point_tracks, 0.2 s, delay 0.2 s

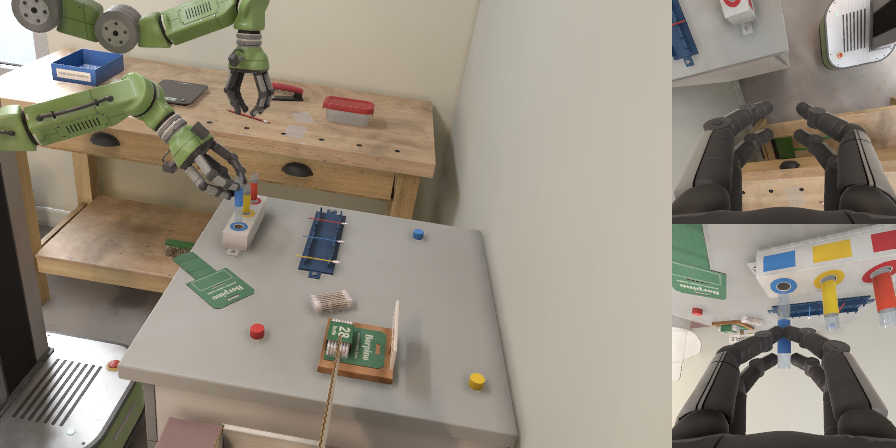R -208 -74 1188, 71 69 11, 31 -45 84, 0, tips 18 -7 146, 18 6 146, -18 15 146, -18 -15 146. L -214 -284 1453, -5 93 37, -94 -17 30, 25, tips 18 21 147, 18 -20 147, -18 -20 147, -18 20 147. Base. Camera 679, 11 -86 -50
0: (187.7, 143.6, 1.175)
1: (229.5, 188.0, 1.180)
2: (234.0, 184.0, 1.196)
3: (0.018, -0.007, 0.146)
4: (0.018, 0.006, 0.146)
5: (-0.018, 0.015, 0.146)
6: (-0.018, -0.015, 0.146)
10: (248.1, 57.3, 1.409)
11: (240.0, 106.6, 1.460)
12: (256.4, 108.7, 1.447)
13: (0.018, 0.021, 0.147)
14: (0.018, -0.020, 0.147)
15: (-0.018, -0.020, 0.147)
16: (-0.018, 0.020, 0.147)
base: (0.000, 0.000, 0.000)

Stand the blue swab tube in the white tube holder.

0: (188.2, 146.5, 1.178)
1: (229.8, 190.7, 1.183)
2: (234.3, 186.7, 1.200)
3: (0.018, -0.005, 0.145)
4: (0.018, 0.003, 0.144)
5: (-0.018, 0.010, 0.144)
6: (-0.018, -0.010, 0.144)
10: (248.2, 57.3, 1.409)
11: (239.9, 106.5, 1.460)
12: (256.5, 108.7, 1.447)
14: (0.018, -0.021, 0.147)
15: (-0.018, -0.021, 0.147)
16: (-0.018, 0.021, 0.147)
